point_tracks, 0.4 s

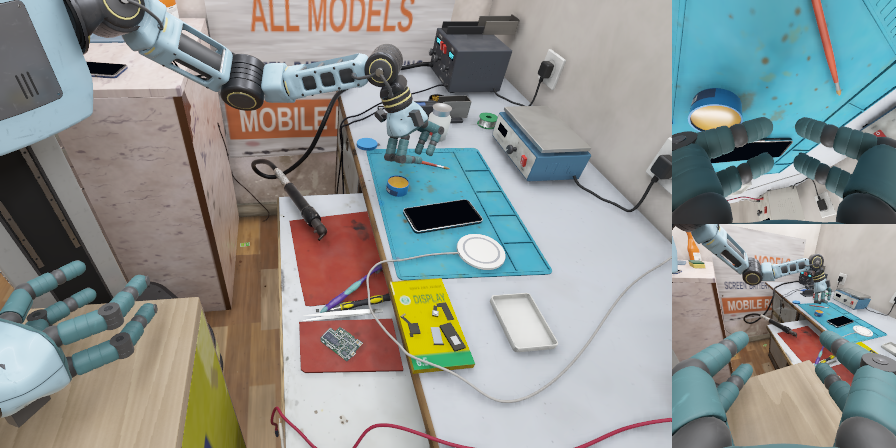R -239 72 427, 33 -46 82, 94 15 -30, 66, tips 19 -41 131, 19 42 131, -19 41 131, -19 -41 131. L 187 -137 893, 42 78 47, 76 -58 28, 17, tips 19 16 109, 19 -16 109, -19 -17 109, -19 17 109. Camera 637, 4 -73 -68
0: (-10.5, 381.1, 0.328)
1: (76.1, 283.7, 0.440)
2: (140.0, 299.9, 0.414)
3: (0.019, -0.041, 0.131)
4: (0.019, 0.042, 0.131)
5: (-0.019, 0.041, 0.131)
6: (-0.019, -0.041, 0.131)
10: (400.9, 111.2, 0.837)
11: (425.8, 156.1, 0.898)
12: (414.1, 165.1, 0.888)
13: (0.019, 0.016, 0.109)
14: (0.019, -0.016, 0.109)
15: (-0.019, -0.017, 0.109)
16: (-0.019, 0.017, 0.109)

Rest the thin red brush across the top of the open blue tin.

0: (-10.4, 381.0, 0.328)
1: (76.1, 283.7, 0.440)
2: (140.0, 299.8, 0.414)
4: (0.019, 0.041, 0.131)
10: (414.9, 101.4, 0.888)
11: (433.3, 143.9, 0.960)
12: (430.7, 151.9, 0.935)
14: (0.019, -0.017, 0.109)
